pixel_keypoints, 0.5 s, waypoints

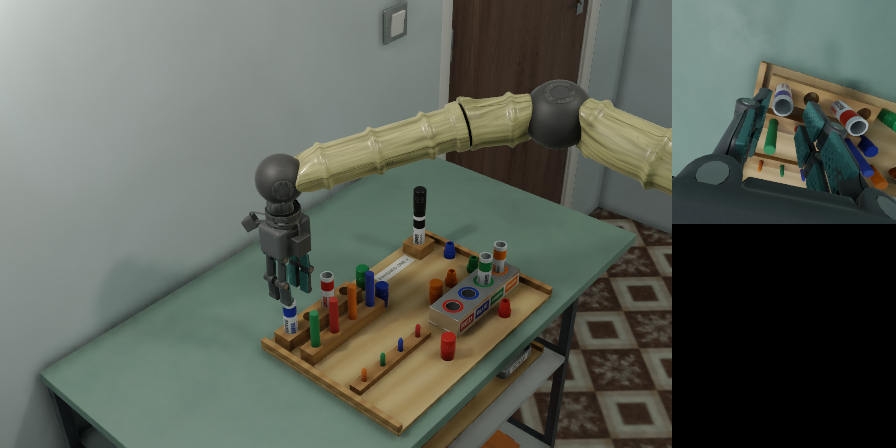R -85 115 1562, 4 83 55, 68 -43 60, 38. Camera 1105, -3 -83 -56

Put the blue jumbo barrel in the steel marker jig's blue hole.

R449542517442632517464608517
